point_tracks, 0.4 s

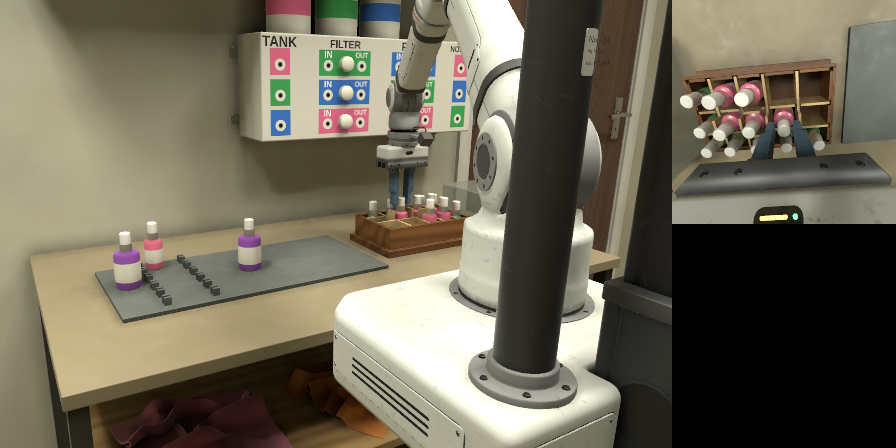R 146 -57 1277, -1 97 26, -86 12 -49, 25. Base. Camera 382, 2 -96 -26
0: (401.9, 144.5, 1.246)
1: (407.5, 196.7, 1.288)
2: (391.5, 198.6, 1.266)
base: (0.000, 0.000, 0.000)

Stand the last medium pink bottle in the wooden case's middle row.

0: (397.1, 124.8, 1.228)
1: (404.1, 178.2, 1.272)
2: (385.3, 180.1, 1.246)
